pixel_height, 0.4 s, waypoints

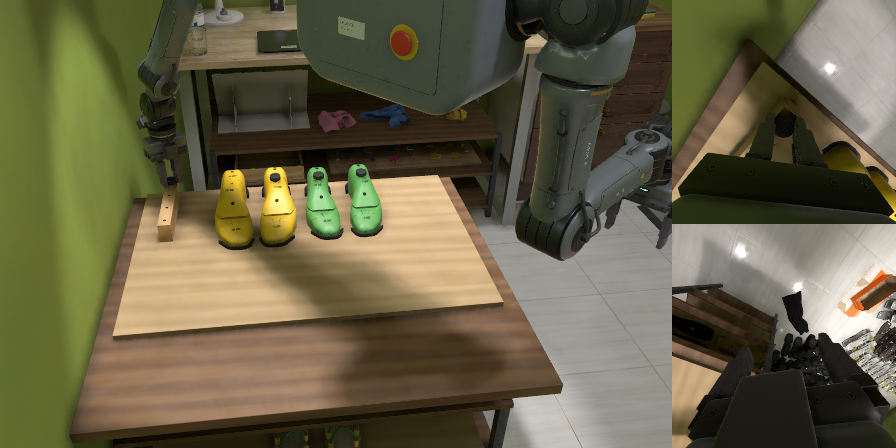R 602 731 1070, 0 100 0, 73 0 -68, 94. L -435 814 1444, -1 100 0, 80 0 60, 27. Base. Camera 892, 0 55 83, 100 1 0

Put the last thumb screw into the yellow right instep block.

R635230161 L168172096500500500473 B500500500
